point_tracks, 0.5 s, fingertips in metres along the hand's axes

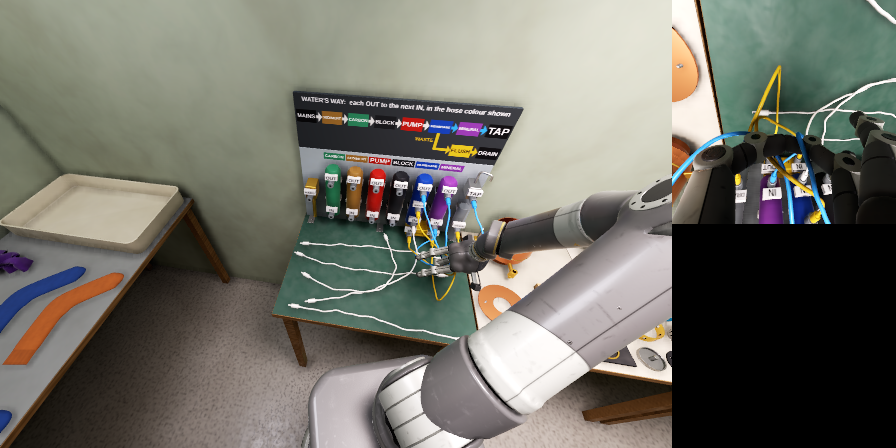R 381 151 925, -13 40 91, -99 -12 -8, 0, tips 0 -9 158, 30 94 176, 0 7 161, -30 94 176. Base. Head -8 48. Camera 1712, 0 -67 -74
0: (465.8, 257.0, 0.816)
1: (448.8, 267.4, 0.926)
2: (443.3, 266.8, 0.924)
3 thumb: (0.000, -0.009, 0.158)
4 index: (0.030, 0.094, 0.176)
5 middle: (0.000, 0.007, 0.161)
6 ring: (-0.030, 0.094, 0.176)
base: (0.000, 0.000, 0.000)
head: (-0.141, 0.838)

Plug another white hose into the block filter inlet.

0: (468.2, 257.0, 0.820)
1: (451.8, 267.9, 0.931)
2: (439.5, 266.0, 0.924)
3 thumb: (0.000, -0.032, 0.164)
4 index: (0.030, 0.115, 0.165)
5 middle: (0.000, 0.030, 0.166)
6 ring: (-0.030, 0.115, 0.165)
base: (0.000, 0.000, 0.001)
